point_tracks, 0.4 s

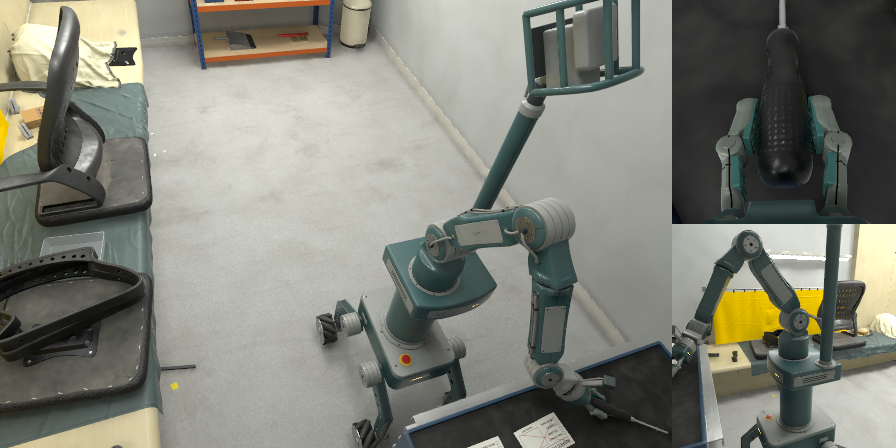R 650 448 1081, 81 54 23, -29 71 -64, 31. Base. Camera 1569, 9 -65 -75
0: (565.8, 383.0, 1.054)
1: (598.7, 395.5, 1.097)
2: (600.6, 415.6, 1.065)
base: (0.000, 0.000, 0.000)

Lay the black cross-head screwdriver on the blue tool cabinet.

0: (564.0, 384.3, 1.060)
1: (597.1, 402.6, 1.094)
2: (597.8, 410.5, 1.081)
